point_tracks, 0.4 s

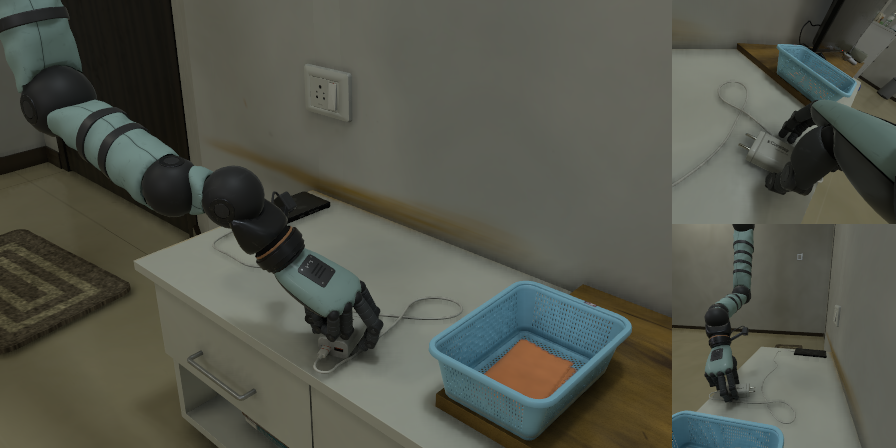R 8 142 951, 11 80 59, 91 16 -39, 55, tips 15 11 125, 24 82 125, 5 82 125, -11 41 63, -27 39 56. Base. Camera 568, -2 -90 -44
0: (330.3, 260.6, 0.880)
1: (315.6, 323.6, 0.966)
2: (367.0, 336.0, 0.936)
3: (0.015, 0.011, 0.125)
4: (0.024, 0.082, 0.125)
5: (0.005, 0.082, 0.125)
6: (-0.011, 0.041, 0.063)
7: (-0.027, 0.039, 0.056)
base: (0.000, 0.000, 0.000)

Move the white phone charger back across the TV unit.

0: (330.3, 258.5, 0.879)
1: (315.4, 321.7, 0.964)
2: (367.2, 334.1, 0.935)
4: (0.024, 0.081, 0.125)
6: (-0.012, 0.040, 0.066)
7: (-0.027, 0.038, 0.059)
